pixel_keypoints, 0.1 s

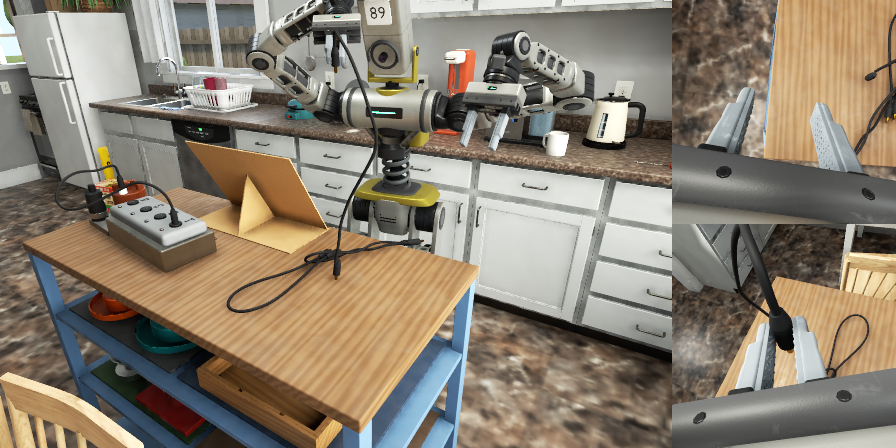R -1 -372 973, -4 86 -50, -100 0 8, 17. L 293 -168 896, -34 94 -5, -76 -24 60, 50. Base. Camera 1471, -3 -91 -41

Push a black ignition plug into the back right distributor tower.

R500180490503227487493228486 L659296500 B500500500
